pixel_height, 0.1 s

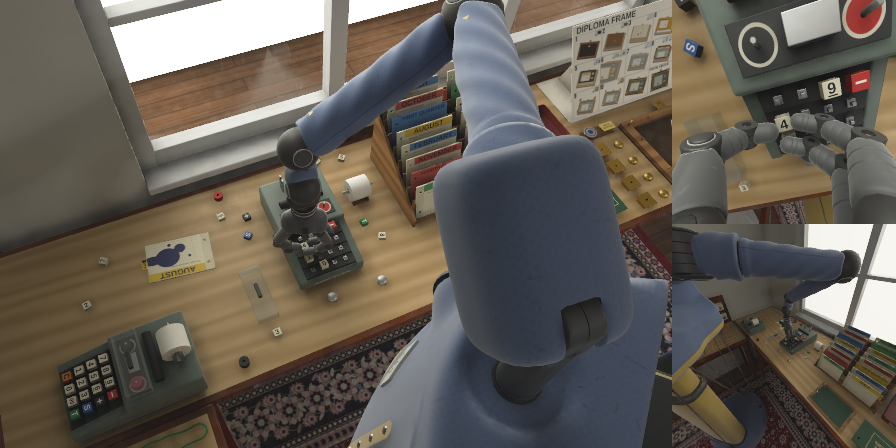R -36 1279 749, 0 100 0, 99 0 10, 7, tips 0 -18 159, 15 16 161, -15 6 158. Base. Camera 1357, 3 84 54, 100 -3 0

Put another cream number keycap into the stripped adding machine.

R304248077500500500493t500503499i500495498m500500500 B500500500
